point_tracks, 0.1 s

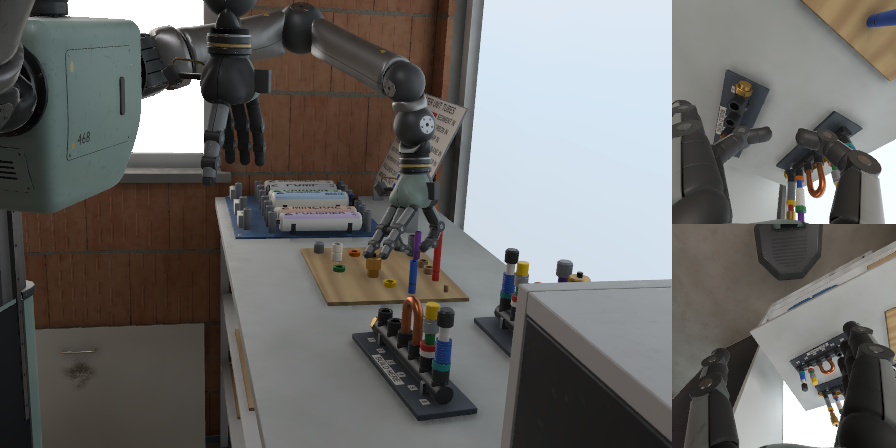R -149 -85 1075, -4 96 27, 20 -25 95, 126, tips 0 -75 145, 23 74 147, 0 74 147, -23 74 147. L 147 53 1425, 2 99 10, 77 -8 63, 24, tips 0 22 129, 23 -99 133, 0 -20 131, -23 -102 130. Base. Camera 573, 4 -96 -27
0: (228.1, 74.5, 1.043)
1: (208.8, 172.1, 1.006)
2: (243.9, 153.3, 1.144)
3: (0.000, -0.075, 0.145)
4: (0.023, 0.074, 0.147)
5: (0.000, 0.074, 0.147)
6: (-0.023, 0.074, 0.147)
10: (414.3, 186.7, 1.413)
11: (423.2, 250.6, 1.439)
12: (406.3, 253.1, 1.411)
13: (0.000, 0.022, 0.129)
14: (0.023, -0.099, 0.133)
15: (0.000, -0.020, 0.131)
16: (-0.023, -0.102, 0.130)
base: (0.000, 0.000, 0.000)

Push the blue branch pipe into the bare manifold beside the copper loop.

0: (228.4, 74.9, 1.043)
1: (209.0, 172.4, 1.006)
2: (244.1, 153.7, 1.144)
10: (414.0, 185.7, 1.463)
11: (422.2, 246.8, 1.494)
12: (408.1, 249.9, 1.462)
13: (0.000, 0.022, 0.130)
14: (0.023, -0.102, 0.129)
16: (-0.023, -0.102, 0.129)
